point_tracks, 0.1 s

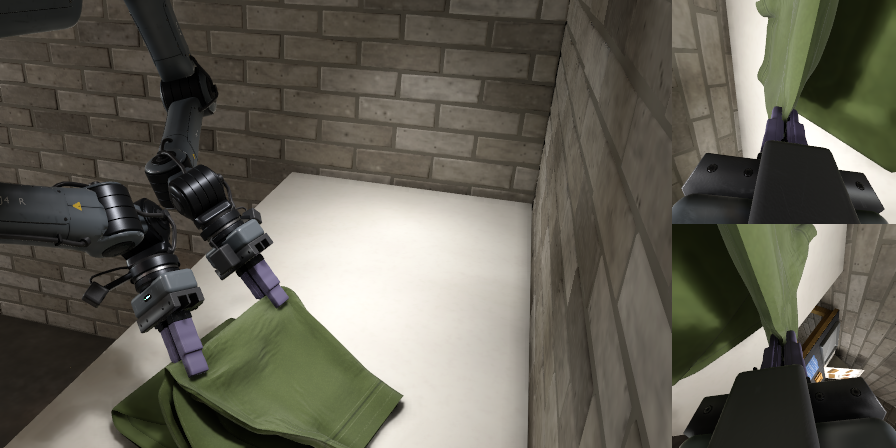R -189 190 810, 42 88 -23, 65 -47 -60, 8. L -96 119 964, 59 81 1, -65 47 60, 8. Base. Camera 658, 3 -90 -43
0: (159.7, 284.7, 0.839)
1: (186.1, 370.2, 0.819)
2: (196.7, 363.4, 0.802)
10: (229.0, 236.9, 0.963)
11: (268.9, 302.2, 0.972)
12: (279.3, 295.3, 0.956)
base: (0.000, 0.000, 0.000)

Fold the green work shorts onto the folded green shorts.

0: (153.2, 288.7, 0.851)
1: (179.7, 372.7, 0.830)
2: (189.0, 366.5, 0.814)
10: (221.9, 241.3, 0.976)
11: (263.0, 304.8, 0.984)
12: (271.8, 298.5, 0.969)
